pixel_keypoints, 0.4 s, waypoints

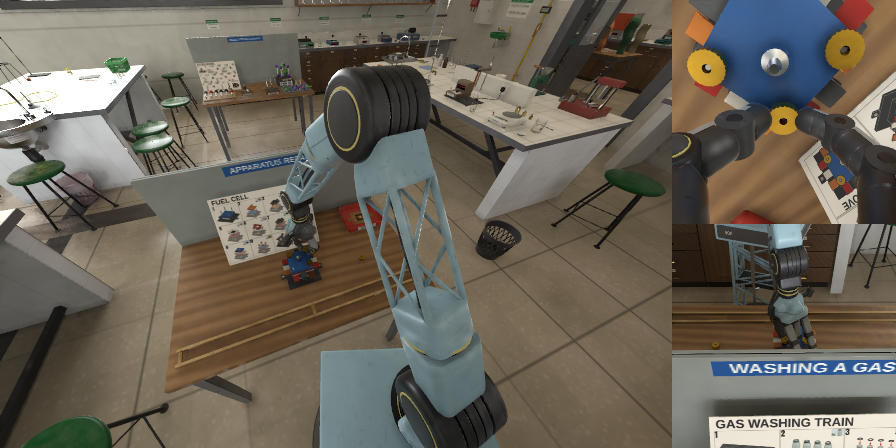R -131 102 939, 0 69 73, -82 -42 39, 17, tips 0 -22 175, 30 110 169, 0 19 177, -30 113 166. Camera 1644, 0 -69 -73

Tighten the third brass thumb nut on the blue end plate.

R465506499468538498468531501t500499500i500501499m500500500r500501499
